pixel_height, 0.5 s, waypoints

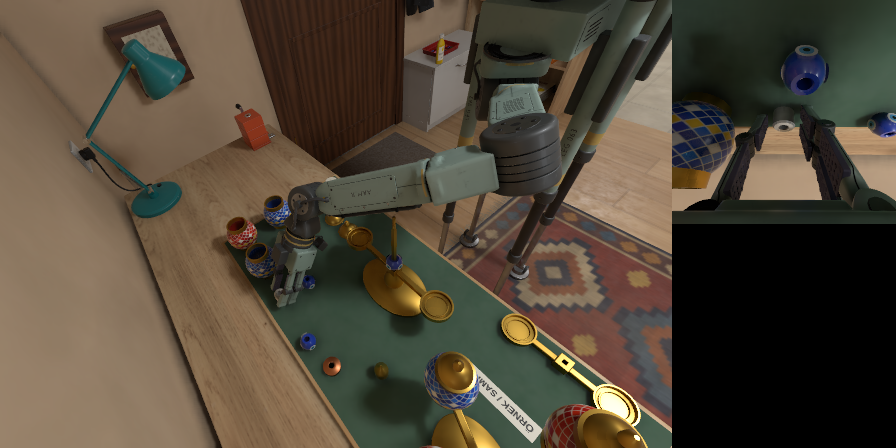R -218 626 356, -44 84 -33, 60 0 -80, 41. Base. Camera 664, -11 75 65, 99 14 0

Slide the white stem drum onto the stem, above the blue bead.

R281289038500500500479 B500500500
